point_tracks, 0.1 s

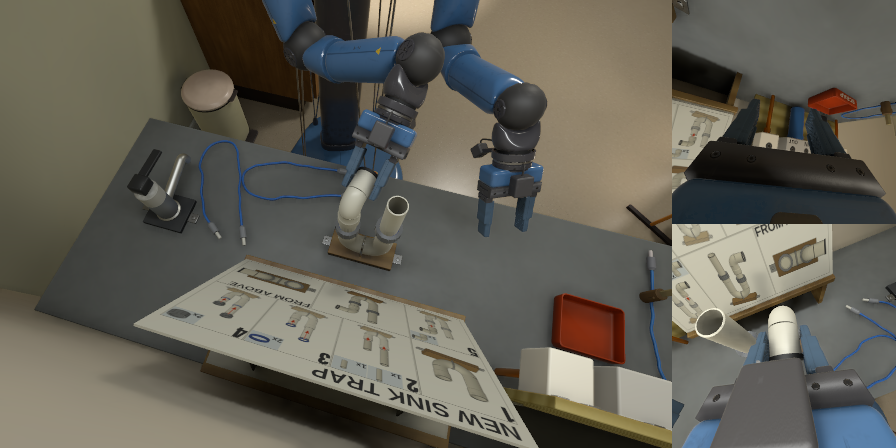R 46 -68 603, -39 87 32, -87 -46 18, 45. L 327 4 657, 9 89 45, 99 -13 6, 65. Base. Camera 767, 0 -37 -93
0: (390.1, 121.2, 0.565)
1: (376.7, 193.4, 0.597)
2: (344.8, 177.6, 0.608)
10: (510.2, 165.9, 0.604)
11: (522.5, 222.1, 0.660)
12: (480.7, 228.0, 0.655)
base: (0.000, 0.000, 0.000)

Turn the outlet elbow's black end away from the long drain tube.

0: (383.5, 119.0, 0.567)
1: (372.9, 190.7, 0.599)
2: (344.6, 179.4, 0.607)
